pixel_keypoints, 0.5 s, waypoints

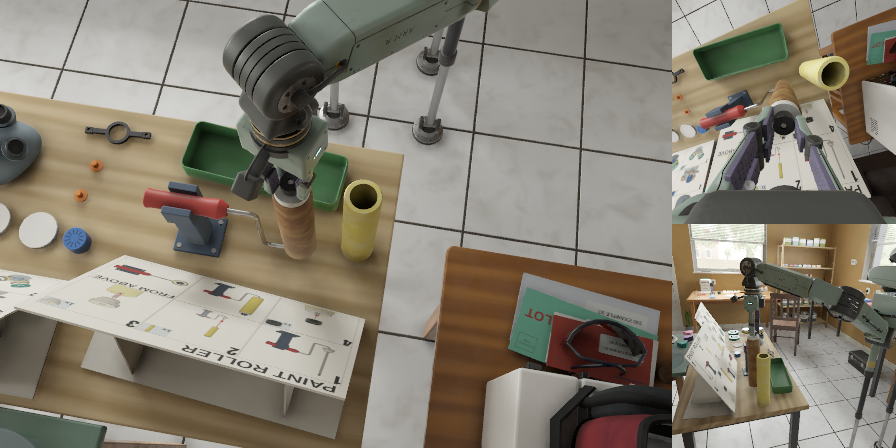R -58 -54 790, -1 34 94, 87 47 -16, 26. Base. Camera 1790, 1 -34 -94

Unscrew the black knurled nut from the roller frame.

R447365501442442492465422510 B500500500
